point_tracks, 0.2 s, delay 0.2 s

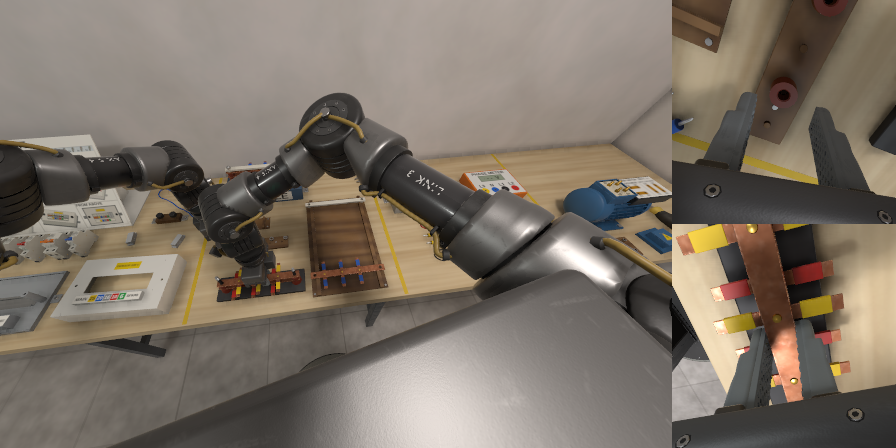R -197 150 628, 0 60 80, -13 -79 60, 19. L -339 44 695, 0 60 80, 32 76 -57, 41. Base. Camera 644, 0 -60 -80
0: (251.9, 255.7, 0.532)
1: (264.1, 283.1, 0.616)
2: (264.9, 270.0, 0.639)
10: (208.0, 212.3, 0.600)
11: (226.1, 245.1, 0.678)
12: (225.3, 229.4, 0.713)
base: (0.000, 0.000, 0.000)

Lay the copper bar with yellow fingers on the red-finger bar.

0: (252.1, 255.7, 0.532)
1: (264.3, 286.4, 0.611)
2: (265.4, 267.1, 0.646)
10: (209.5, 214.4, 0.607)
11: (227.2, 246.6, 0.685)
12: (226.4, 231.1, 0.720)
